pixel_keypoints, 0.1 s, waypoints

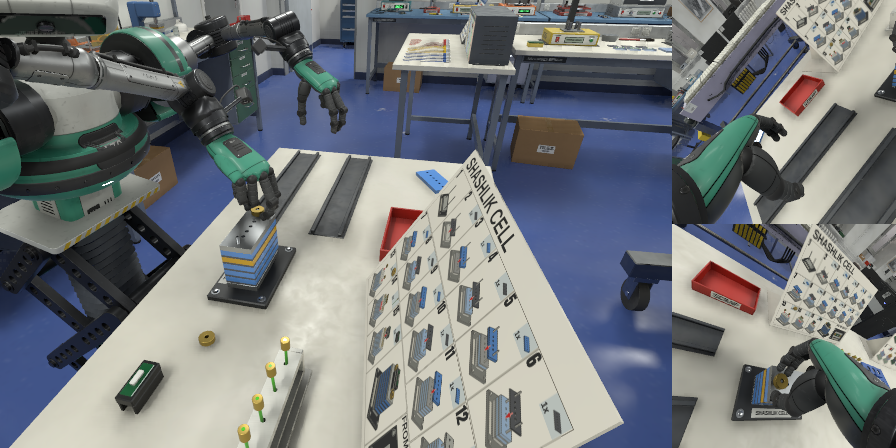R -144 -30 736, 0 83 55, 83 30 -46, 30, tips 15 24 124, 23 69 126, 6 69 126, -10 40 66, -21 39 59. L -39 -235 936, 1 84 54, -84 -29 46, 77, tips 15 -1 124, 24 -93 126, 6 -93 125, -10 -40 66, -21 -39 60. Base. Camera 496, 0 -84 -54

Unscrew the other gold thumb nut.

R413382502418463515422485486t500500500i500500500m500500500r500500500l499500500 L481268499465343500502354498t500500500m500500500r500500500l501500500 B500500500
